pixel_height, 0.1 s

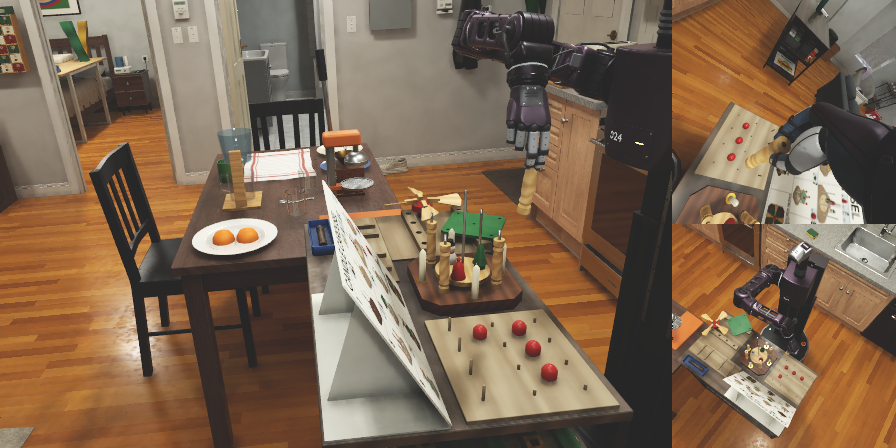R 305 275 843, 2 99 14, -17 14 -98, 14, tips 12 25 104, 20 53 106, 5 50 105, -8 35 47, -18 35 42. Base. Camera 617, -2 40 91, 100 5 0

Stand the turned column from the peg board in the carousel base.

R531158342500500500487t501510497i499495499m500497498r500499501l501500500 B485497439
